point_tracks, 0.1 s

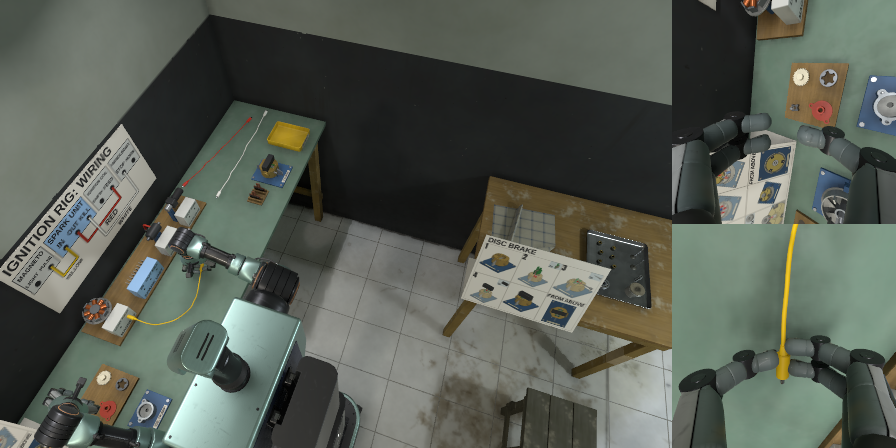R -513 176 1541, -1 51 86, -100 4 -4, 5, tips 0 -13 128, 12 9 130, -12 10 130. L -727 488 1125, -42 13 90, 84 44 33, 23, tips 0 21 129, 12 -19 131, -12 -19 131. Base. Camera 1433, -1 -52 -85
0: (191.5, 255.1, 1.438)
1: (204.0, 268.9, 1.541)
2: (197.4, 269.3, 1.540)
3: (0.000, -0.013, 0.128)
4: (0.012, 0.009, 0.130)
5: (-0.012, 0.010, 0.130)
10: (66.8, 410.3, 1.017)
11: (82.5, 400.2, 1.132)
12: (66.2, 395.6, 1.118)
13: (0.000, 0.021, 0.129)
14: (0.012, -0.019, 0.131)
15: (-0.012, -0.019, 0.131)
base: (0.000, 0.000, 0.000)

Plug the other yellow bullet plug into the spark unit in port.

0: (180.6, 256.6, 1.395)
1: (192.0, 270.1, 1.500)
2: (186.5, 271.8, 1.495)
3: (0.000, -0.003, 0.122)
4: (0.012, 0.000, 0.125)
5: (-0.012, 0.000, 0.125)
10: (66.6, 410.6, 1.017)
11: (82.3, 400.4, 1.132)
12: (66.1, 395.9, 1.118)
14: (0.012, -0.019, 0.130)
15: (-0.012, -0.020, 0.130)
